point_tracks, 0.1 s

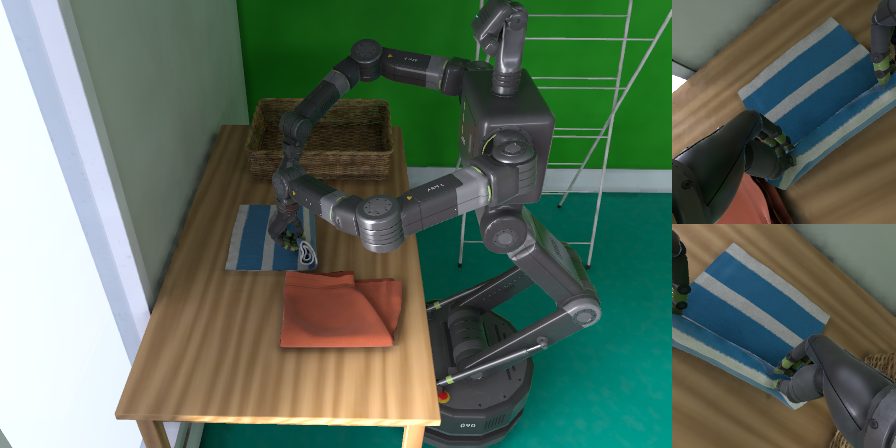R -110 -80 1720, 49 75 45, -87 41 27, 3, tips 14 36 125, 22 53 126, 4 54 125, -13 49 122, -27 49 109. L -107 41 1567, 49 62 61, 87 -33 -36, 4, tips 17 -34 125, 23 -53 126, 4 -53 126, -13 -47 122, -28 -49 109. Base. Camera 1080, 0 -78 -62
0: (276.9, 164.6, 1.666)
1: (301.5, 194.7, 1.717)
2: (295.1, 197.9, 1.723)
3: (0.014, 0.036, 0.125)
4: (0.022, 0.053, 0.126)
5: (0.004, 0.054, 0.125)
6: (-0.013, 0.049, 0.122)
7: (-0.027, 0.049, 0.109)
10: (271.6, 210.0, 1.493)
11: (299.6, 236.4, 1.562)
12: (292.2, 239.2, 1.571)
13: (0.017, -0.034, 0.125)
14: (0.023, -0.053, 0.126)
15: (0.004, -0.053, 0.126)
16: (-0.013, -0.047, 0.122)
17: (-0.028, -0.049, 0.109)
base: (0.000, 0.000, 0.000)

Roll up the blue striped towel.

0: (282.8, 163.8, 1.666)
1: (305.8, 194.8, 1.718)
2: (299.9, 197.6, 1.723)
3: (0.019, 0.070, 0.109)
4: (0.019, 0.034, 0.117)
5: (0.004, 0.044, 0.120)
6: (-0.013, 0.047, 0.121)
10: (278.6, 210.3, 1.492)
11: (304.8, 237.4, 1.563)
12: (298.5, 239.5, 1.570)
13: (0.020, -0.071, 0.108)
14: (0.019, -0.036, 0.117)
15: (0.005, -0.043, 0.121)
16: (-0.012, -0.047, 0.122)
